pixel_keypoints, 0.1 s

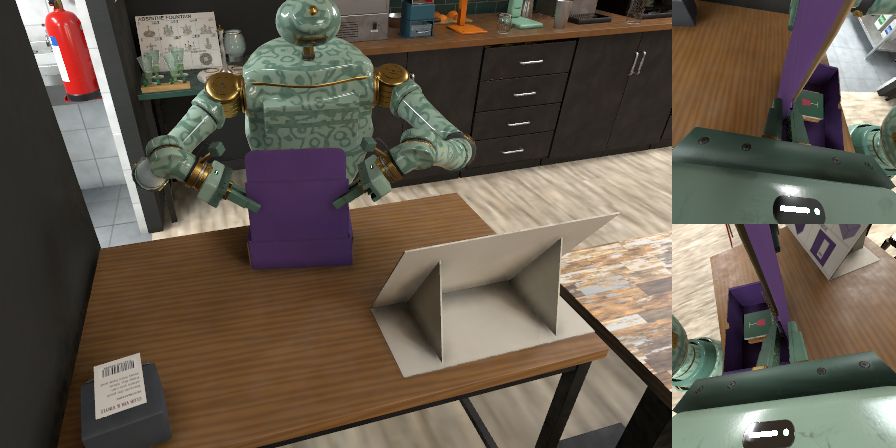R -183 -44 1084, 82 46 33, 5 52 -85, 13. L 5 -52 1089, -81 52 27, -6 -53 84, 7. Base. Camera 739, -1 -83 -55

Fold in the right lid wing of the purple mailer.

R372432496421467495419475500 L545421501500462496501468502 B500500500
